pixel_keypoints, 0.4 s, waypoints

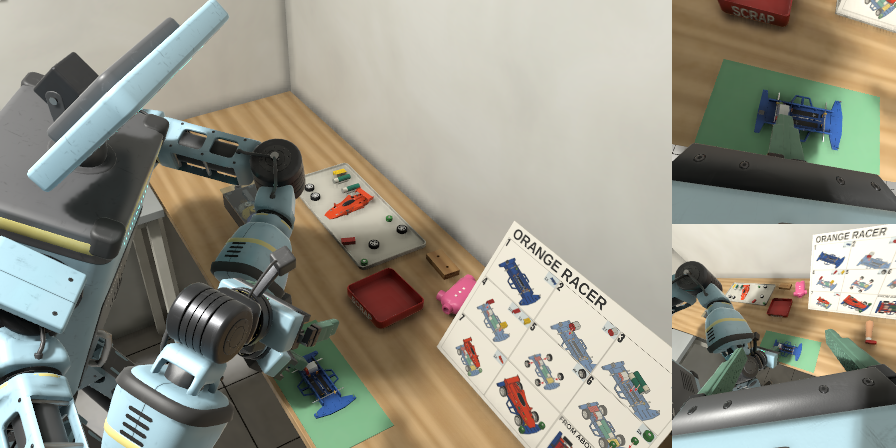R -58 115 929, 38 4 92, 85 39 -36, 110. L -69 261 1275, 53 44 72, 49 54 -69, 0. Base. Camera 1039, -2 -78 -62

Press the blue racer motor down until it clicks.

R414635500 L436672512476707511471697511 B500500500
